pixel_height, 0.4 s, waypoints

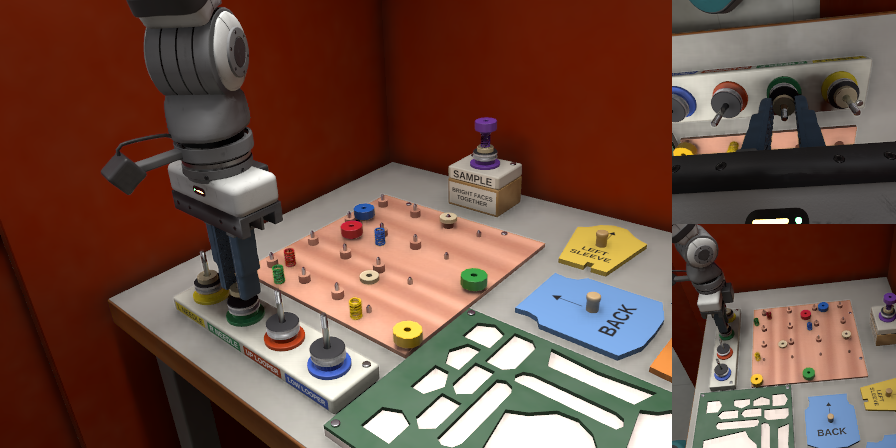R -125 313 516, 0 100 0, -71 0 71, 21. Base. Camera 368, -4 45 89, 100 9 0

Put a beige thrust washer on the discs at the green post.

R240286046500500500492 B500500500
